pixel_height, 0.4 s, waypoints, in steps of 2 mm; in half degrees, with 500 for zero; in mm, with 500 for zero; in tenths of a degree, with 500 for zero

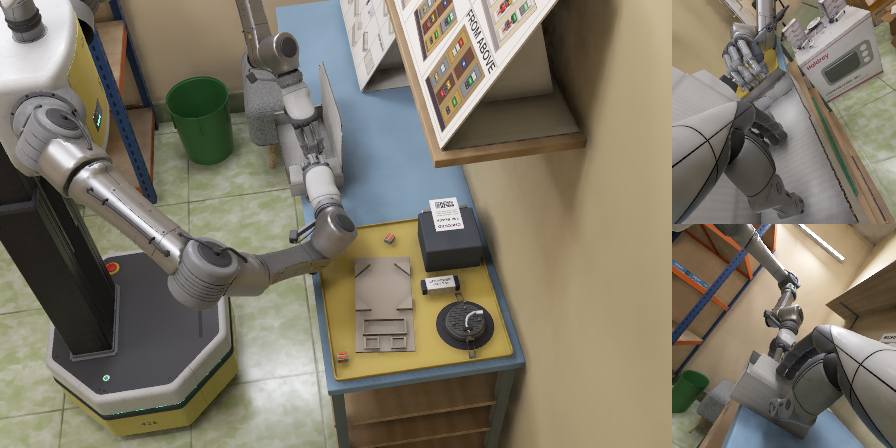R -137 1316 1225, -14 69 71, -13 -72 68, 34, tips 14 25 134, 24 75 135, 7 77 135, -11 77 131. L -162 1353 1397, 11 99 1, -34 2 94, 80, tips 11 -2 133, 24 -98 135, 6 -99 135, -11 -99 131. Base. Camera 2170, -5 77 64, 100 6 0

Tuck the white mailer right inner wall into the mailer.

R310178421465500493485t501513497i500493499m500496499r500497500 L303141406499500500485t501494501i501500500m500501500r500500500 B500500500
